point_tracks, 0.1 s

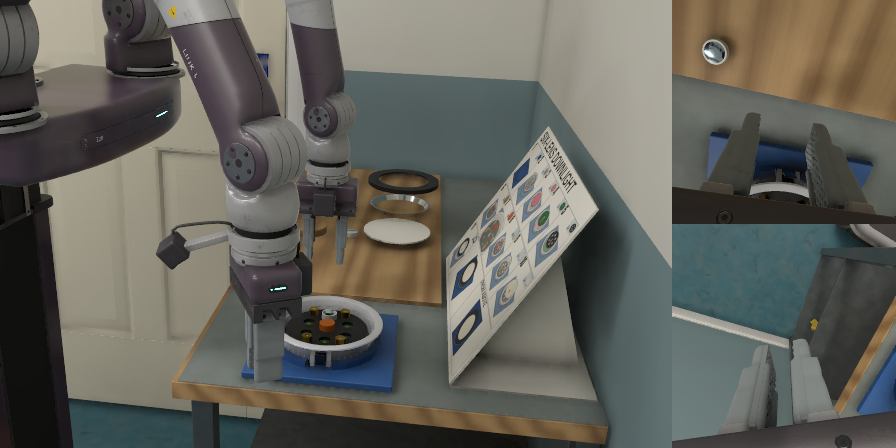R -74 144 777, -3 93 36, -36 -35 87, 17. L -18 47 1191, -4 94 35, 100 7 -7, 39. Base. Camera 553, 4 -93 -36
0: (263.0, 255.4, 0.733)
1: (268.5, 370.5, 0.761)
2: (258.8, 352.4, 0.793)
10: (326.3, 180.3, 1.149)
11: (342.0, 253.6, 1.189)
12: (305.3, 251.0, 1.193)
base: (0.000, 0.000, 0.000)

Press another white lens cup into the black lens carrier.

0: (262.7, 255.5, 0.733)
1: (268.3, 370.5, 0.761)
2: (258.5, 352.5, 0.793)
10: (323.1, 170.6, 1.205)
11: (338.1, 240.7, 1.246)
12: (303.1, 238.2, 1.250)
